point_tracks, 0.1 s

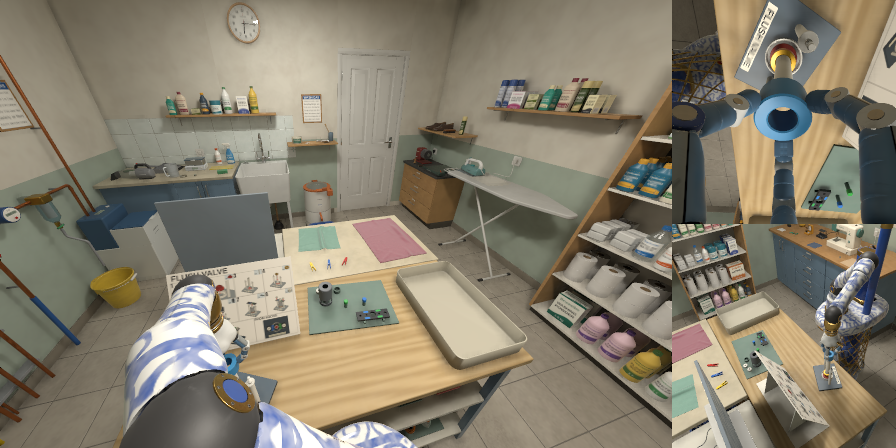R -282 355 574, 0 86 51, 19 -50 85, 43, tips 0 -30 146, 24 14 146, -26 15 146. Base. Camera 1624, 0 -86 -51
0: (212.2, 332.6, 0.513)
1: (217.3, 374.4, 0.548)
2: (232.1, 349.4, 0.601)
3: (0.000, -0.030, 0.146)
4: (0.024, 0.014, 0.146)
5: (-0.026, 0.015, 0.146)
base: (0.000, 0.000, 0.000)

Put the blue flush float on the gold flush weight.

0: (212.9, 335.8, 0.520)
1: (219.7, 373.8, 0.560)
2: (231.0, 354.6, 0.601)
3: (0.000, -0.014, 0.140)
4: (0.004, 0.003, 0.137)
5: (-0.006, 0.004, 0.137)
